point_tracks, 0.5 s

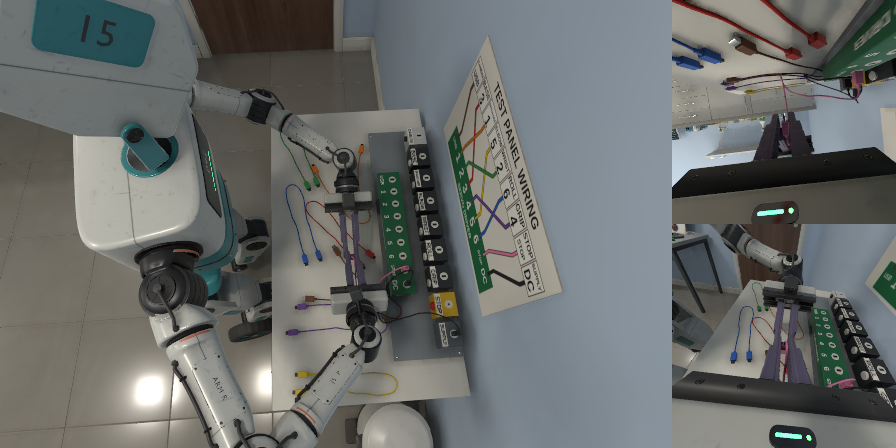R 43 86 955, -7 -63 77, 100 -6 4, 11. L 41 81 988, 6 99 -10, 100 -6 3, 16. Base. Camera 1069, 1 -36 -93
0: (356.5, 291.0, 0.862)
1: (345.3, 256.1, 0.954)
2: (357.0, 255.4, 0.955)
10: (347.2, 209.0, 1.000)
11: (356.7, 252.3, 0.988)
12: (343.5, 253.1, 0.987)
base: (0.000, 0.000, 0.000)

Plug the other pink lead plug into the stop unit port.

0: (356.8, 291.2, 0.861)
1: (347.9, 256.2, 0.954)
2: (355.5, 255.7, 0.955)
10: (346.9, 203.4, 1.001)
11: (359.4, 246.3, 0.991)
12: (340.1, 247.5, 0.989)
